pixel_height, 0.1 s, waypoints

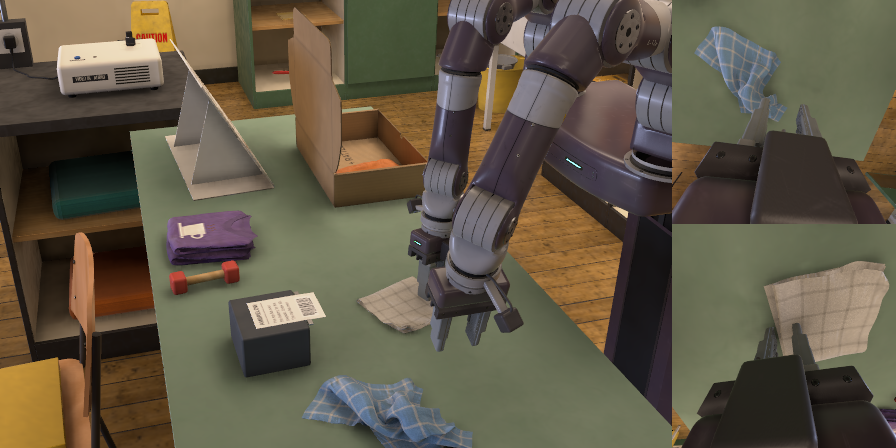R 168 801 1263, -6 100 -4, -81 -8 -58, 25. L 159 662 926, -6 96 28, 97 0 24, 41. Base. Camera 815, 0 47 89, 100 1 0

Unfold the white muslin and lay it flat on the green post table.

R430289013500500500500 L454335152500500500500 B500499500
